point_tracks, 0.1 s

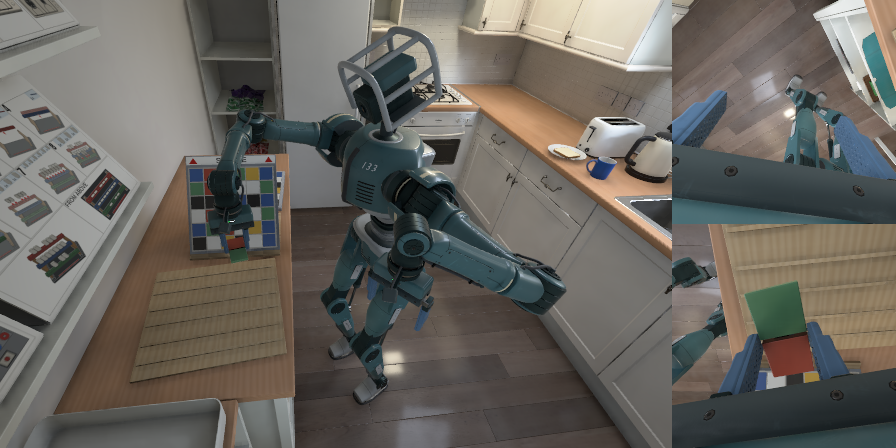R -282 63 934, -4 79 62, -93 20 -30, 46. L 127 182 713, -4 78 62, -76 -42 49, 110. Base. Camera 876, 4 -78 -62
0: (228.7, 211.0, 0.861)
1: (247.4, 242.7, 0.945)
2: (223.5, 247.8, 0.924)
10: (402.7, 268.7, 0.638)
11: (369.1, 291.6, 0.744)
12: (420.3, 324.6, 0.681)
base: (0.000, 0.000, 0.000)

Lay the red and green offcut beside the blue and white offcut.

0: (218.7, 187.2, 0.860)
1: (237.0, 220.8, 0.944)
2: (216.0, 225.4, 0.925)
10: (402.7, 268.4, 0.638)
11: (369.2, 291.5, 0.745)
12: (420.4, 324.4, 0.681)
